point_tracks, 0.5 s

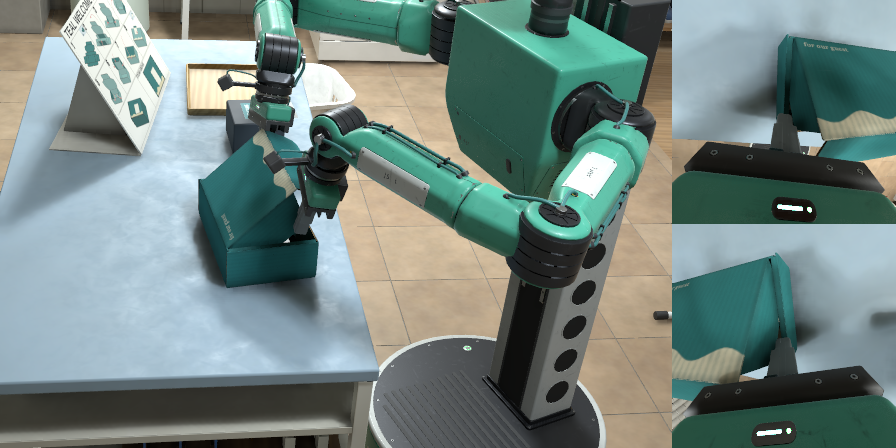R -141 -116 1834, -17 95 26, -37 -30 88, 0. L -58 3 1615, -30 70 65, -15 -71 69, 0. Camera 993, 8 -84 -54
0: (270.4, 100.1, 1.803)
1: (262.4, 163.4, 1.825)
2: (259.3, 160.7, 1.843)
10: (321.5, 172.1, 1.538)
11: (299.7, 220.3, 1.622)
12: (301.2, 228.7, 1.609)

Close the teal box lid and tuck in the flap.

0: (270.1, 100.4, 1.803)
1: (262.4, 163.6, 1.826)
2: (259.3, 161.0, 1.843)
10: (309.1, 114.8, 1.493)
11: (319.4, 170.0, 1.586)
12: (292.2, 185.6, 1.547)
